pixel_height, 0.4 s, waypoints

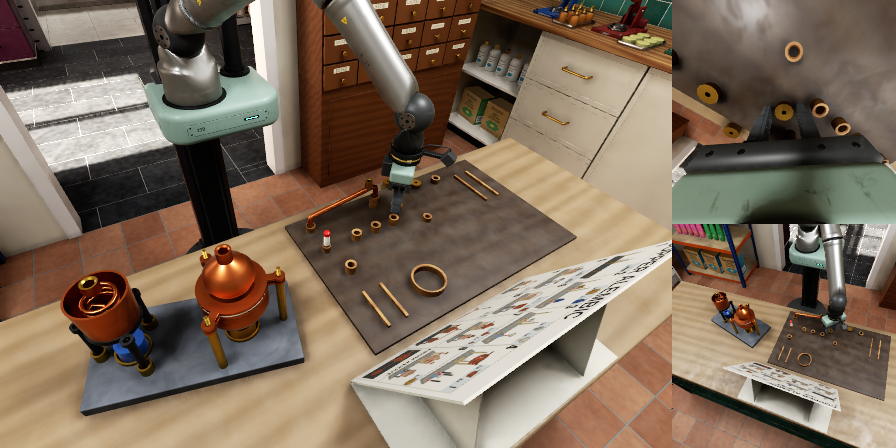R 163 559 665, 0 100 0, -25 0 -97, 35. Base. Camera 588, 2 69 72, 100 -4 0

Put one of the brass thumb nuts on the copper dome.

R396202024499500500500
